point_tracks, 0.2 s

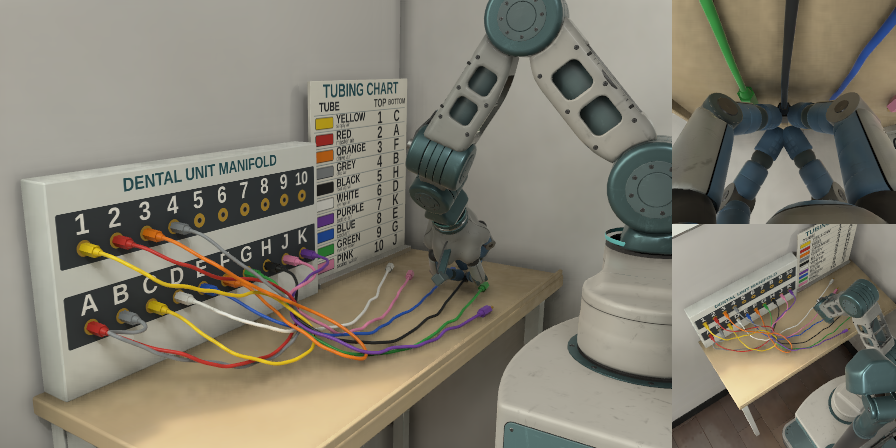R 238 80 1218, 32 54 78, -42 -66 63, 6, tips 0 -16 156, 17 0 157, 0 9 153, -10 0 153. Camera 1212, -1 -97 -23
0: (454.0, 232.1, 1.125)
1: (469.7, 272.2, 1.210)
2: (462.0, 262.3, 1.226)
3: (0.000, -0.016, 0.156)
4: (0.017, 0.000, 0.157)
5: (0.000, 0.009, 0.153)
6: (-0.010, 0.000, 0.153)

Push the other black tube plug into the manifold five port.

0: (452.1, 217.1, 1.109)
1: (466.5, 257.6, 1.197)
2: (460.4, 250.0, 1.210)
3: (0.000, -0.006, 0.151)
4: (0.001, 0.000, 0.149)
5: (0.000, 0.002, 0.149)
6: (-0.003, 0.000, 0.149)
